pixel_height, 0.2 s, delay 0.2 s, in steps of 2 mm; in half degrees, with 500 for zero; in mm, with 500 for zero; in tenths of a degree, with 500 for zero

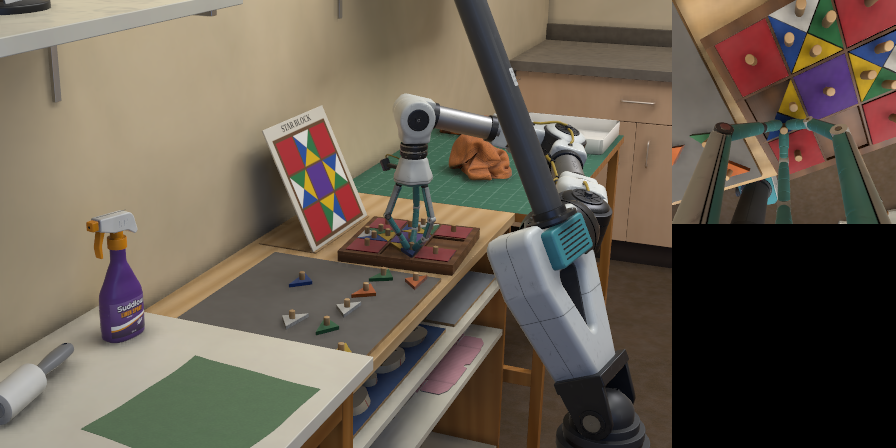R 167 789 2202, 0 100 0, 96 0 27, 7, tips 0 -10 198, 8 5 198, -9 5 198. Base. Camera 1590, 0 32 95, 100 0 0

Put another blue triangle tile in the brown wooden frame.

R411245399500500500493t500509497i484492493m516491494 B500500500
